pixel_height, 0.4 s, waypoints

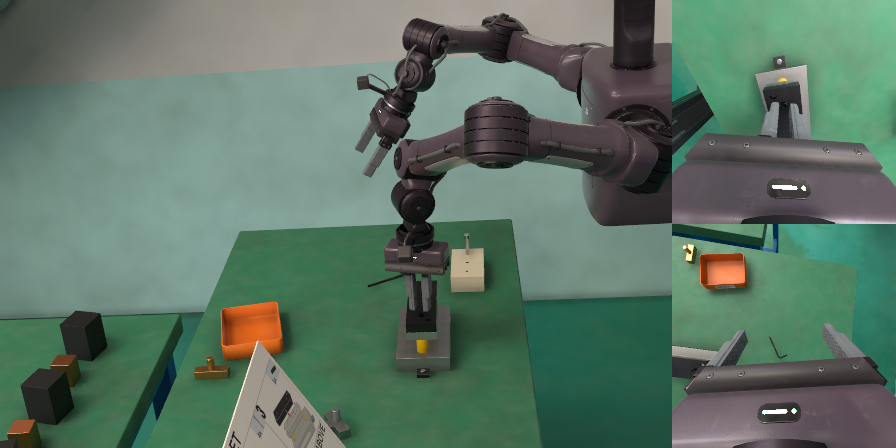R -11 768 2058, -56 83 2, -11 -10 99, 110. L 69 929 1699, 0 100 0, -94 0 35, 15. Base. Camera 1053, -4 41 91, 100 9 0

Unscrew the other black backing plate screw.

R364157285 L420302123500595500500 B500500500
